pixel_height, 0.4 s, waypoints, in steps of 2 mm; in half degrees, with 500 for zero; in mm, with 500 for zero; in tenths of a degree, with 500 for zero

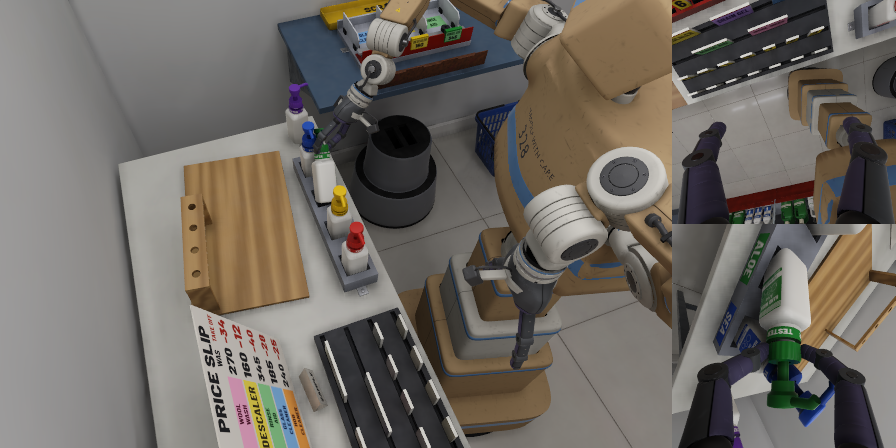R -32 891 841, -55 77 -31, -47 -59 -65, 28, tips 0 -22 145, 0 23 146. L 251 670 297, 0 100 0, -8 0 100, 126, tips 0 75 146, 0 -74 147. Base. Camera 1876, 0 83 56, 100 0 0

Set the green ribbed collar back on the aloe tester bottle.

R323147508534500504485t500524489i500464483 L501312603500500500500 B500500500
